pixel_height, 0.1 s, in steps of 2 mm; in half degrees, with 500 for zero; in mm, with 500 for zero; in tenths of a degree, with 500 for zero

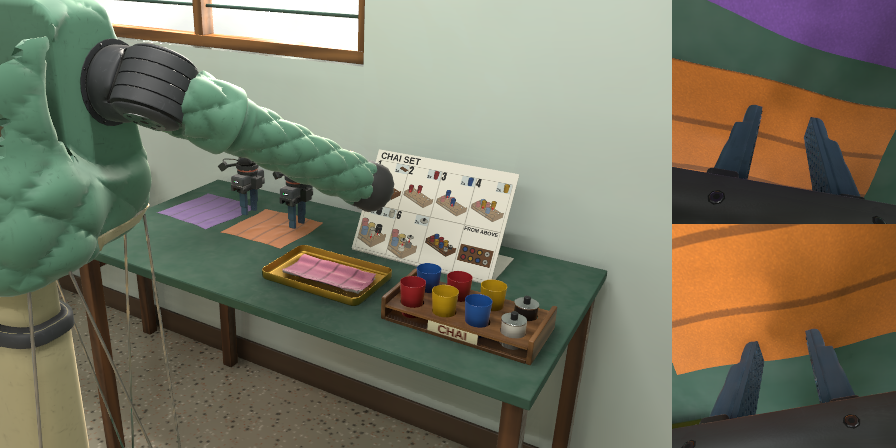R -113 806 1934, 0 100 0, 53 0 85, 36. L -269 802 2030, 0 100 0, 52 0 85, 36. Base. Camera 1626, 0 39 92, 100 -1 0

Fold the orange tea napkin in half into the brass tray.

R296225404499499499500 L249212405 B500500500
